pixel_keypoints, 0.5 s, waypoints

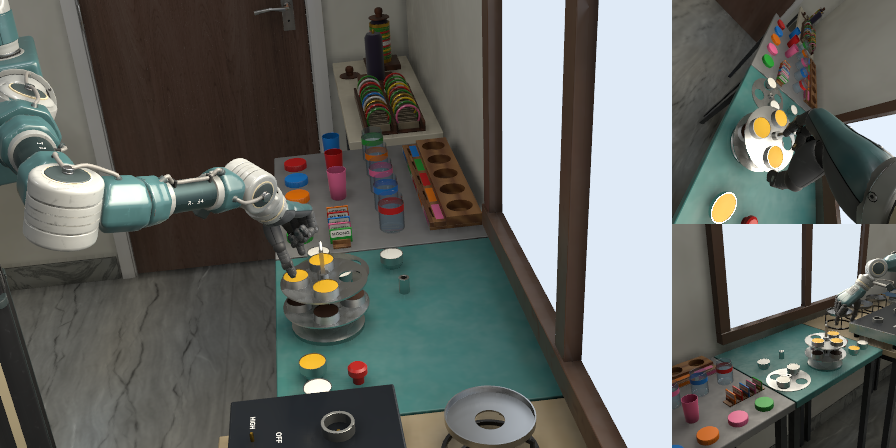R -71 62 1571, 33 86 39, 18 -46 87, 40, tips 15 9 124, 15 85 125, 6 43 74, -10 40 66, -22 39 60. Base. Camera 1745, -9 -89 -46

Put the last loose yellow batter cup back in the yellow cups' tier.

R463560465468665469476633473t500500500i500499500m500500500r500500500l501500500 B500500500
